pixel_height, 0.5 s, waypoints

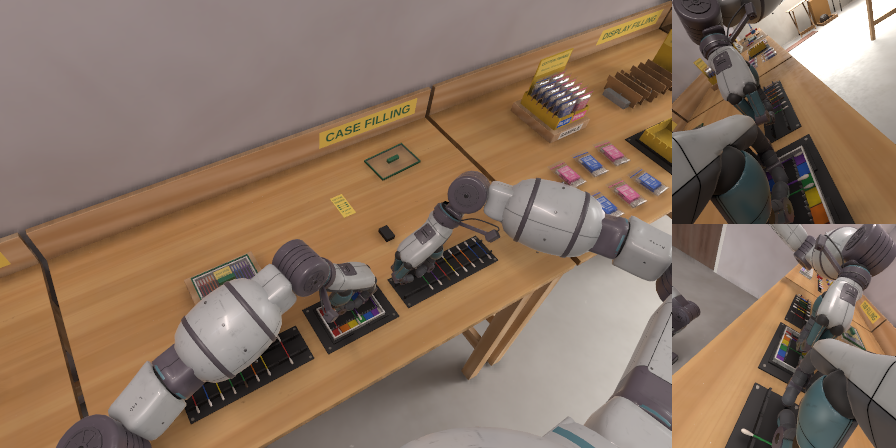R 215 989 623, 1 100 -2, -90 0 -44, 0, tips 24 45 133, 27 72 135, 9 54 92. L 70 992 545, 1 100 -2, -82 0 -57, 0, tips 24 -50 133, 28 -65 136, 9 -56 81. Base. Camera 1025, 3 79 62, 100 -3 0

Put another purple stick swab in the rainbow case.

R422272032500499499500t500501500i500500500m500500500 L366297027501500500500t501495498i501504498m500500499 B500500500
